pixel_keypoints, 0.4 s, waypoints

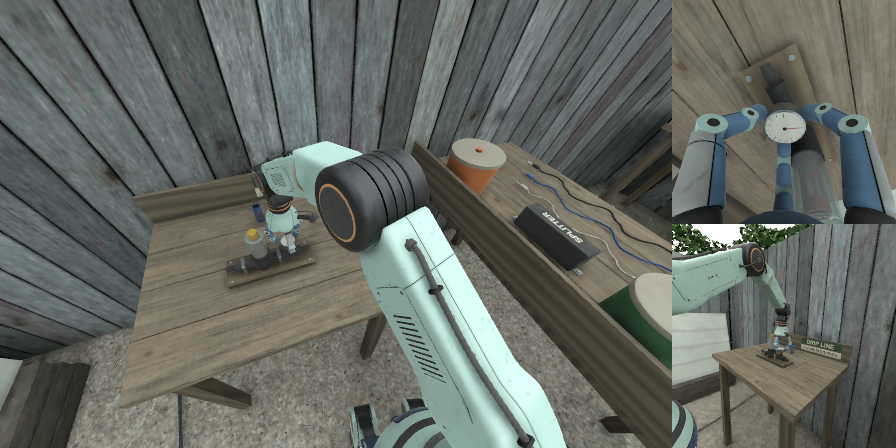R -151 53 753, -1 66 75, -57 61 -54, 46, tips 0 -31 147, 27 16 147, -27 15 147. Base. Camera 700, 0 -66 -76

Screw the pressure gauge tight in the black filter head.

R445484500457518491445530509t500508497i489493496m511493496 B499500500
